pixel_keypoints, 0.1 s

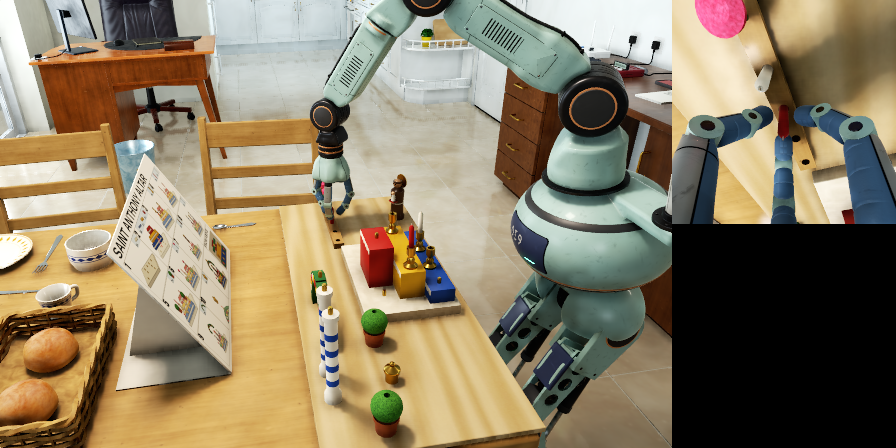R -10 -33 1350, 1 88 47, 76 29 -58, 23, tips 0 -20 146, 17 10 147, -17 10 147. Base. Camera 663, -2 -88 -47

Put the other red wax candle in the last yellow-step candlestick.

R494412500490476499501481502t500504500i496498500m505498500
